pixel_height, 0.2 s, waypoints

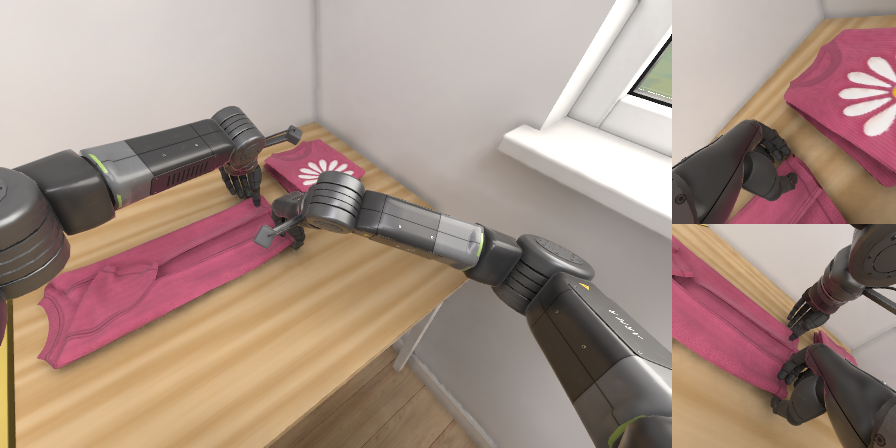R -80 460 389, -7 99 9, -60 -11 79, 26, tips 15 26 124, 21 67 125, 4 68 125, -13 68 122, -28 70 109. L -175 461 511, 4 99 -9, 42 -10 -90, 26, tips 15 -26 124, 21 -67 126, 4 -67 125, -13 -68 122, -28 -70 109. Base. Camera 479, 2 73 68, 100 -3 0

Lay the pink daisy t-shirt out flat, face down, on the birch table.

R290237018500500500501t500499500i500500500m500500500r500500500l501501500 L254195019500500500501t500500500i500500500m500500500r500500500l500500500 B500500500
